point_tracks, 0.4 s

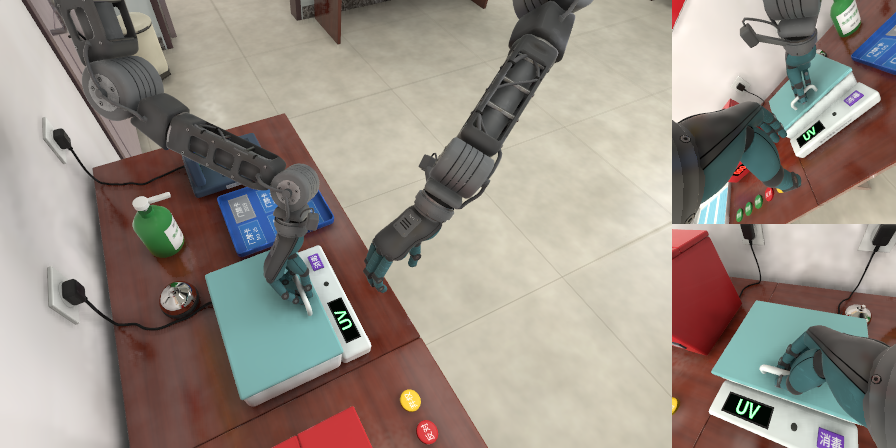R -64 140 756, 48 74 47, -85 53 4, 0, tips 16 40 124, 23 55 125, 6 48 124, -10 43 57. L 107 83 701, 8 73 68, 91 -34 25, 62, tips 15 -8 125, 21 -85 125, 4 -85 126, -13 -86 122. Base. Camera 809, 1 -58 -81
0: (269.0, 250.7, 0.700)
1: (307.2, 290.7, 0.756)
2: (298.6, 296.0, 0.757)
3: (0.016, 0.040, 0.124)
4: (0.023, 0.055, 0.125)
5: (0.006, 0.048, 0.124)
6: (-0.010, 0.043, 0.057)
10: (394.7, 220.2, 0.619)
11: (412.3, 259.8, 0.711)
12: (373.4, 276.4, 0.690)
13: (0.015, -0.008, 0.125)
14: (0.021, -0.085, 0.125)
15: (0.004, -0.085, 0.126)
16: (-0.013, -0.086, 0.122)
base: (0.000, 0.000, 0.000)

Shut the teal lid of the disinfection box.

0: (270.2, 253.1, 0.707)
1: (311.4, 290.2, 0.764)
2: (295.3, 300.0, 0.765)
3: (0.015, 0.032, 0.124)
4: (0.023, 0.063, 0.126)
5: (0.006, 0.068, 0.125)
6: (-0.010, 0.041, 0.062)
10: (394.9, 220.1, 0.619)
11: (412.4, 259.7, 0.711)
12: (373.6, 276.3, 0.690)
15: (0.004, -0.086, 0.126)
